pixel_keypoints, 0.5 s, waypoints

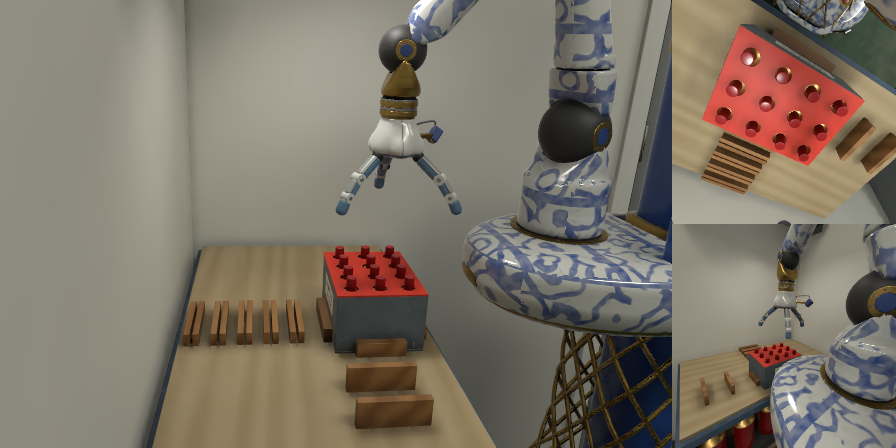R 93 -29 957, -4 95 31, 13 31 -94, 142, tips 0 -106 129, 92 53 131, -92 53 131. Base. Camera 485, 4 -95 -31

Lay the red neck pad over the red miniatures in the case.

R559364500544453499566493499t500500500i501500500m500500500 B500500500
